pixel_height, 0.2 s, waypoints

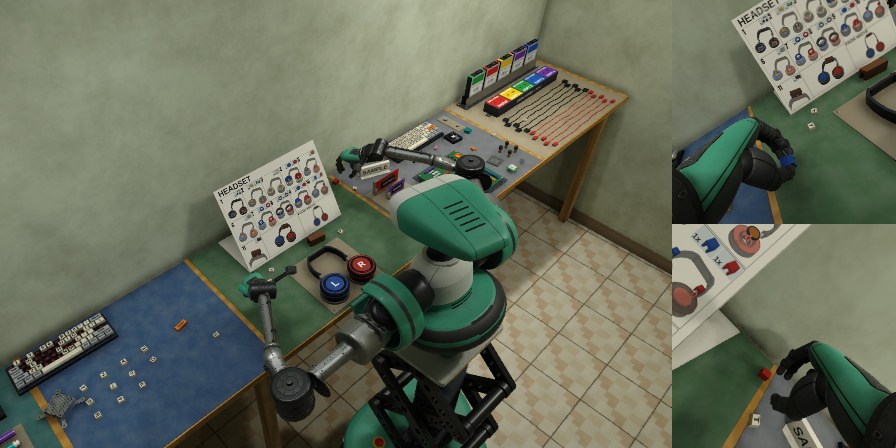R 37 1350 1680, -11 98 19, -80 -20 57, 28, tips 15 25 124, 24 68 125, 6 68 125, -10 40 66, -21 39 60. L -226 1350 1079, 12 98 18, 59 8 -80, 12, tips 14 -33 125, 23 -59 125, 6 -60 125, -10 -43 56, -22 -41 51. Base. Camera 1426, 0 70 72, 100 0 0

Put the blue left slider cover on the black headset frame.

R343169073502501500501t500499500i500500500m500500500r500500500l500499500 L277286076501540499488t502490497i499505498m500504498r499500500l500500500 B500500500
